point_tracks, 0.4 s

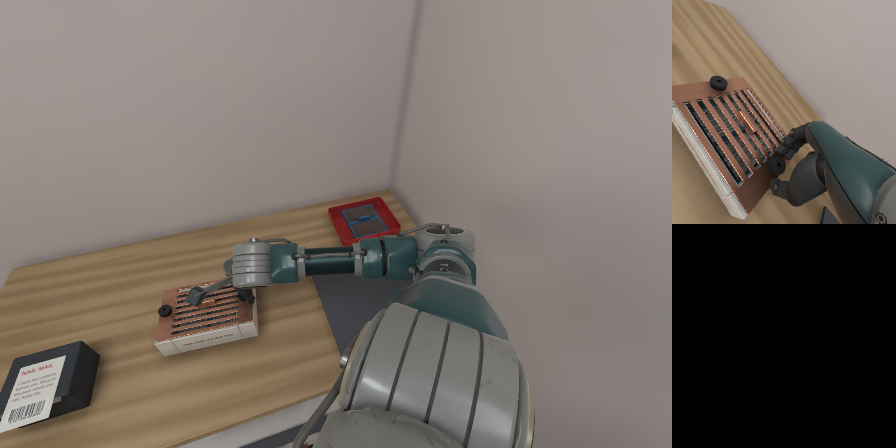R -210 157 716, 1 72 70, -58 -56 59, 34, tips 13 22 124, 24 72 125, 6 71 125, -10 42 60, -22 40 55. Base. Head -64 44. Camera 692, 0 -72 -69
0: (231.4, 257.9, 0.632)
1: (248.8, 299.4, 0.700)
2: (239.1, 283.1, 0.731)
3: (0.013, 0.022, 0.124)
4: (0.024, 0.072, 0.125)
5: (0.006, 0.071, 0.125)
6: (-0.010, 0.042, 0.060)
7: (-0.022, 0.040, 0.055)
base: (0.000, 0.000, 0.000)
head: (-1.125, 0.764)

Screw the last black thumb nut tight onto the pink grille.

0: (231.5, 257.5, 0.631)
1: (252.5, 296.2, 0.704)
2: (235.1, 285.5, 0.725)
3: (0.015, 0.022, 0.124)
4: (0.023, 0.071, 0.125)
6: (-0.010, 0.042, 0.064)
7: (-0.022, 0.040, 0.056)
